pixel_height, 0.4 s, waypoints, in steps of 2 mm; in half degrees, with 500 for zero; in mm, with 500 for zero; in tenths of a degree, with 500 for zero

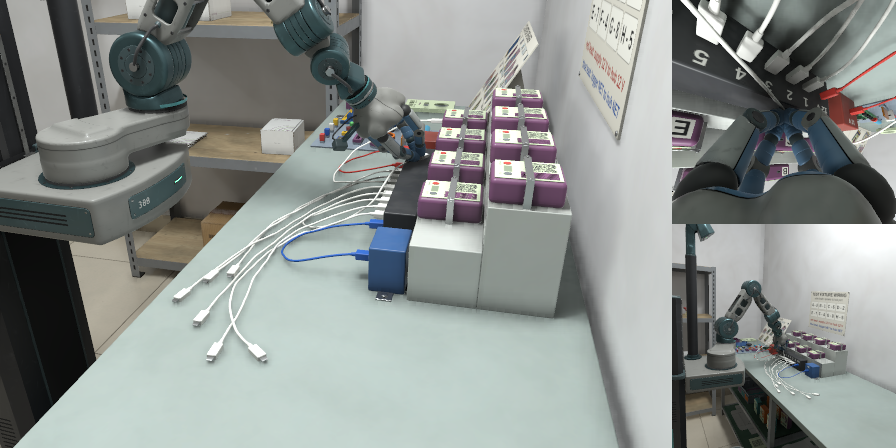R 149 379 1118, 62 74 26, 16 -45 88, 0, tips 0 -8 160, 9 0 160, 0 11 161, -11 0 161. Base. Camera 1276, 0 44 90, 100 1 0

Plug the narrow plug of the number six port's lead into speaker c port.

R407154448500531501500t500511494i484500492m500483491r517500491
